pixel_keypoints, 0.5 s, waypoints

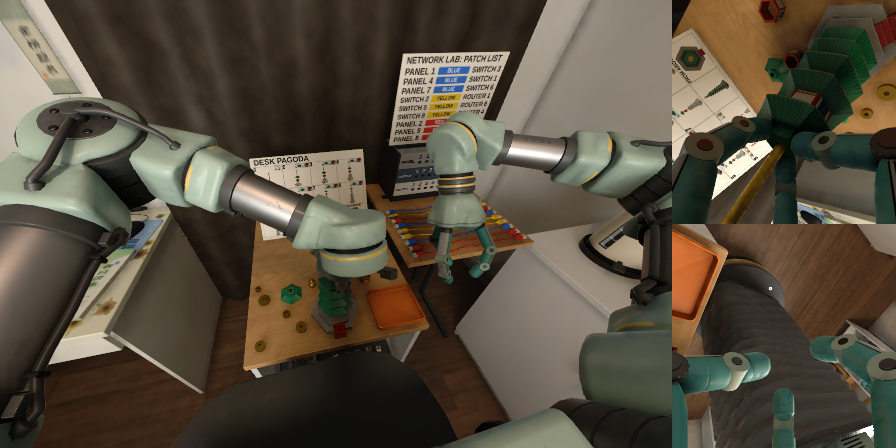R 232 88 436, 11 97 22, 21 19 -96, 40, tips 0 -20 133, 28 16 147, -28 16 147. L -2 81 493, -9 27 96, 15 96 -25, 20, tips 0 15 133, 18 -9 149, -18 -8 149. Base. Camera 613, 0 -75 -66

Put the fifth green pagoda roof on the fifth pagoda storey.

R618476500606557506630576493t500500500i500500500m501500500 L504546512499565513498548506t500499500i491503497m509503497 B500500500
